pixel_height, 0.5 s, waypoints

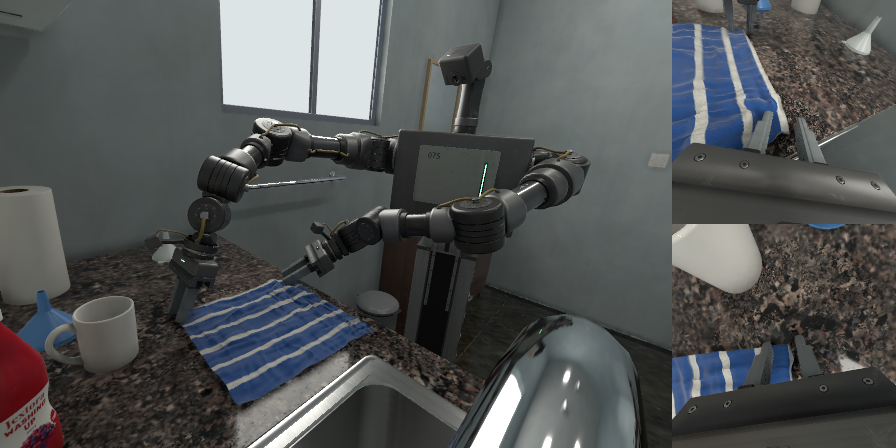R -296 380 561, -25 93 -28, -73 1 69, 31. L -102 380 746, -82 53 -21, -24 0 97, 32. Camera 396, 2 29 96, 100 -7 0

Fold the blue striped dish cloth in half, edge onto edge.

R179316010501500500469 L286279012501500498469
